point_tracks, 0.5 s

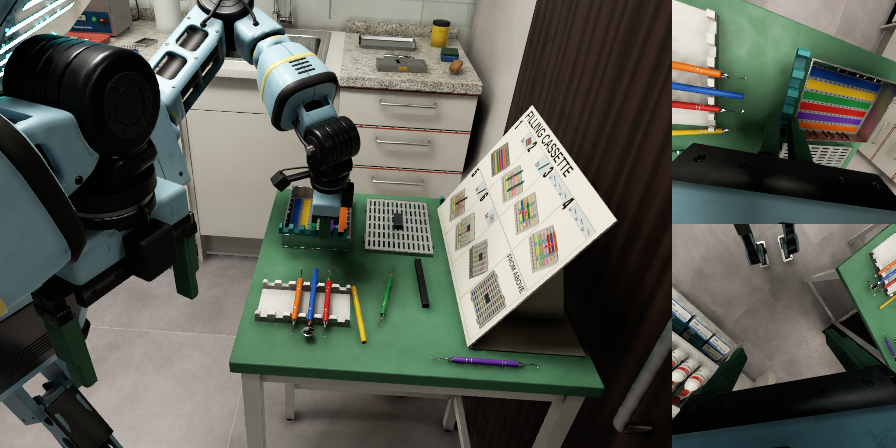R -174 88 454, -5 83 56, 48 -47 74, 110. L -21 10 977, -7 68 73, 5 -73 68, 11. Base. Camera 629, 5 -83 -56
0: (111.4, 207.5, 0.387)
1: (75.5, 373.1, 0.406)
2: (188.8, 281.2, 0.502)
10: (327.6, 181.7, 0.889)
11: (324.4, 222.3, 0.987)
12: (323.4, 234.4, 0.966)
base: (0.000, 0.000, 0.000)

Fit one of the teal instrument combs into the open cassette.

0: (111.7, 207.6, 0.387)
1: (75.8, 373.1, 0.406)
2: (189.0, 281.3, 0.502)
10: (328.8, 167.2, 0.952)
11: (325.1, 204.5, 1.053)
12: (324.5, 212.2, 1.041)
